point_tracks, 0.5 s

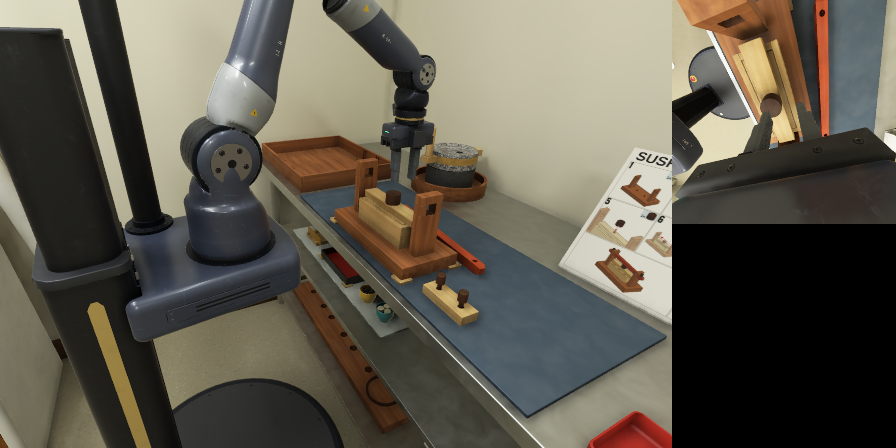R 158 -114 870, -2 89 45, 90 -18 40, 37. Base. Camera 471, 2 -89 -46
0: (407.9, 122.3, 0.816)
1: (392.3, 175.9, 0.858)
2: (412.2, 172.7, 0.881)
base: (0.000, 0.000, 0.000)

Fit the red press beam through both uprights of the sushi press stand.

0: (448.0, 143.7, 0.827)
1: (430.1, 195.2, 0.871)
2: (449.2, 191.9, 0.893)
